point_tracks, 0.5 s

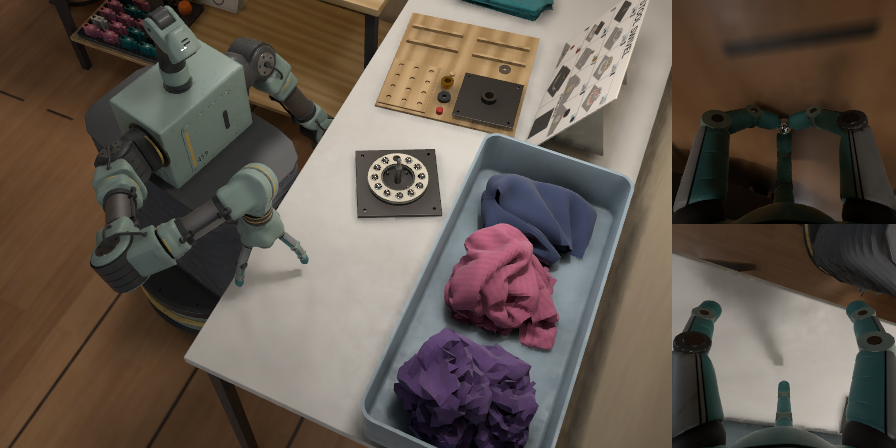R -148 64 1503, 2 55 84, 62 -66 42, 142, tips 0 -82 147, 71 41 147, -71 41 147. L -26 47 2488, 2 55 84, 100 2 -4, 13, tips 0 14 132, 13 -7 132, -13 -7 132. Base. Camera 2110, -2 -55 -83
0: (258.7, 221.8, 1.402)
1: (238.8, 279.7, 1.469)
2: (289.8, 227.6, 1.537)
3: (0.000, -0.082, 0.147)
4: (0.071, 0.041, 0.147)
5: (-0.071, 0.041, 0.147)
10: (326.4, 217.3, 2.388)
11: (332.2, 236.5, 2.487)
12: (322.7, 236.2, 2.488)
13: (0.000, 0.014, 0.132)
14: (0.013, -0.007, 0.132)
15: (-0.013, -0.007, 0.132)
base: (0.000, 0.000, 0.000)

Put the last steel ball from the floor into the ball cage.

0: (258.7, 221.8, 1.402)
1: (238.9, 279.7, 1.469)
2: (289.9, 227.6, 1.537)
10: (326.4, 210.1, 2.350)
11: (330.4, 229.8, 2.450)
12: (324.6, 229.7, 2.451)
13: (0.000, 0.011, 0.130)
14: (0.006, -0.004, 0.128)
15: (-0.006, -0.004, 0.127)
